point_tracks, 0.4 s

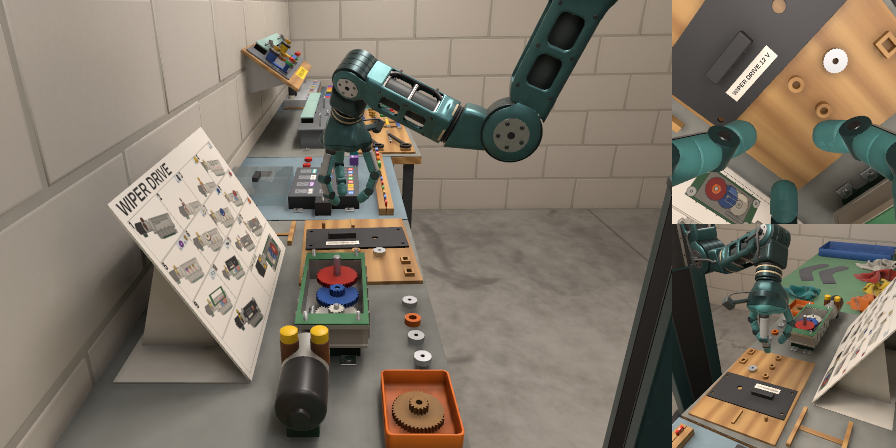R 20 -59 1008, 2 92 38, 25 36 -90, 41, tips 0 -29 153, 25 15 152, -25 15 153. Base. Camera 1329, -2 -92 -39
0: (344.7, 131.9, 0.962)
1: (341.2, 188.2, 1.035)
2: (349.6, 198.0, 0.980)
3: (0.000, -0.029, 0.153)
4: (0.025, 0.015, 0.152)
5: (-0.025, 0.015, 0.153)
base: (0.000, 0.000, 0.000)

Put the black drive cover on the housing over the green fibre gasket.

0: (346.9, 156.1, 1.039)
1: (346.5, 206.3, 1.115)
2: (348.0, 217.1, 1.058)
3: (0.000, -0.028, 0.153)
4: (0.025, 0.014, 0.152)
5: (-0.025, 0.014, 0.153)
